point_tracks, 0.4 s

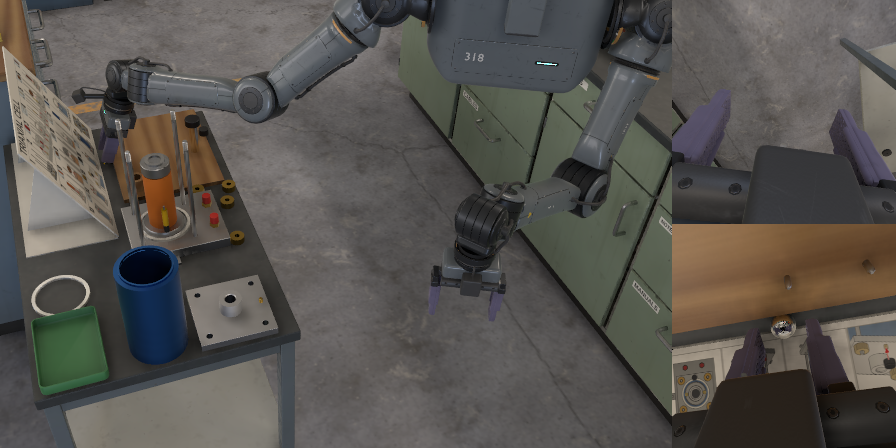R -547 -173 1881, -36 77 53, 36 64 -68, 40. L 223 148 1393, -4 74 67, -99 -10 6, 94. Base. Camera 1191, 4 -74 -67
0: (116.0, 107.7, 1.817)
1: (103.5, 143.1, 1.902)
2: (107.5, 157.7, 1.861)
10: (471.8, 258.6, 1.313)
11: (429.0, 303.3, 1.397)
12: (493.8, 310.5, 1.390)
base: (0.000, 0.000, 0.000)

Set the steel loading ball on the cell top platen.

0: (114.7, 113.1, 1.826)
1: (103.1, 151.0, 1.902)
2: (105.5, 159.7, 1.877)
10: (471.5, 258.7, 1.313)
11: (428.8, 303.4, 1.397)
12: (493.5, 310.6, 1.390)
